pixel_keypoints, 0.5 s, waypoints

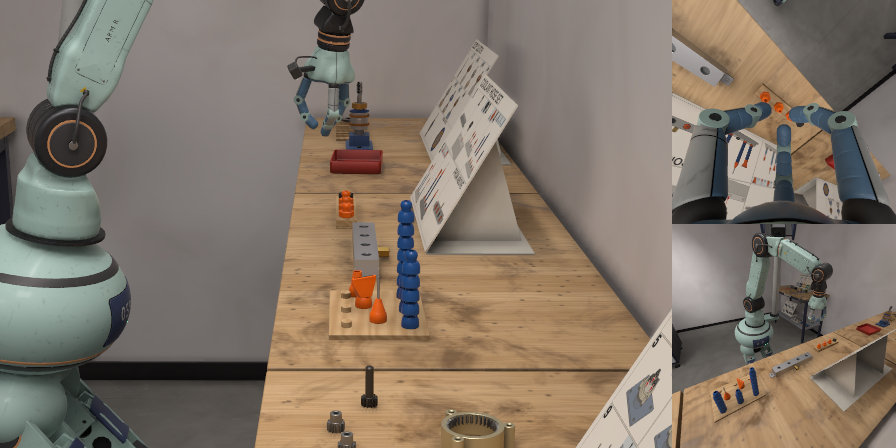R -26 -184 2083, -13 91 40, -25 -42 87, 21, tips 0 -25 144, 13 8 143, -13 8 143. Base. Camera 1410, 0 -97 -25

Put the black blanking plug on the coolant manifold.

R513309573520402566499394565t500498503i509506504m491506504 B500500500
